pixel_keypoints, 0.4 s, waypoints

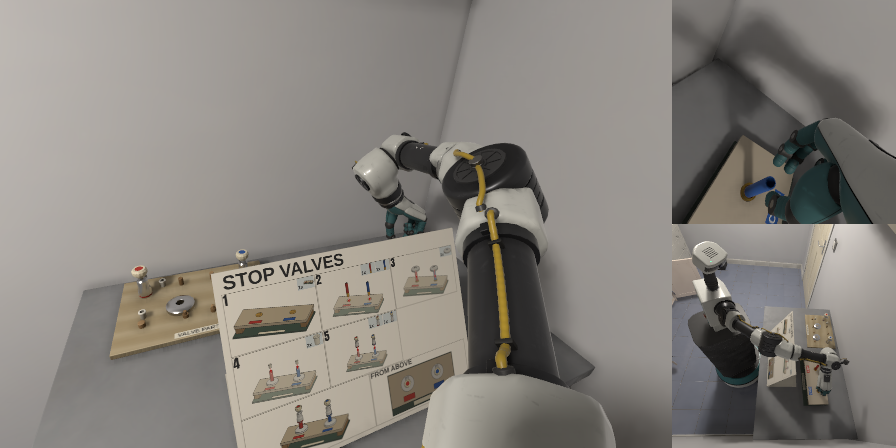R 162 38 811, -4 87 49, 91 -17 37, 27, tips 15 26 124, 24 68 125, 6 68 125, -10 40 64, -21 39 59. Base. Head -55 26. Camera 1405, 7 -87 -48

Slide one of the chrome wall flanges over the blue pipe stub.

R530454439514535412537514467t500480500i500520500m501520500r500500502l500500501 B500500500
